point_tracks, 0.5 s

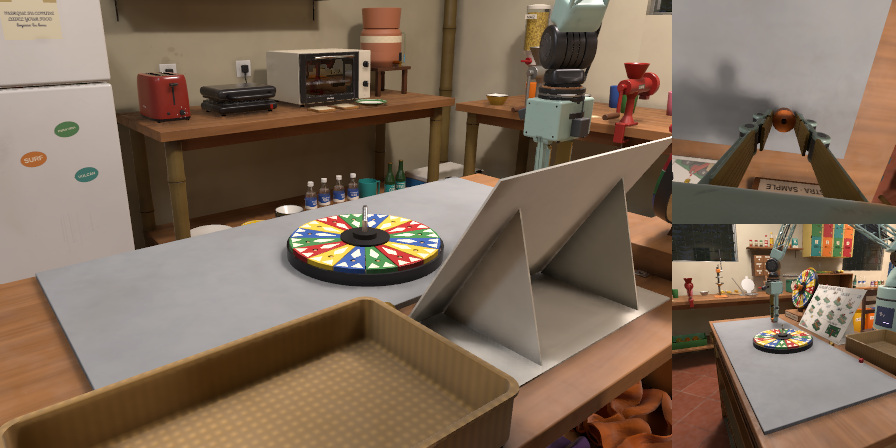R 459 -31 1206, 1 94 34, 81 -21 55, 43. Base. Camera 431, -1 -94 -34
0: (552.5, 154.8, 1.164)
1: (536.7, 211.6, 1.188)
2: (554.2, 206.0, 1.223)
base: (0.000, 0.000, 0.000)

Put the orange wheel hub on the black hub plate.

0: (552.6, 151.1, 1.161)
1: (538.8, 207.5, 1.189)
2: (552.4, 203.2, 1.216)
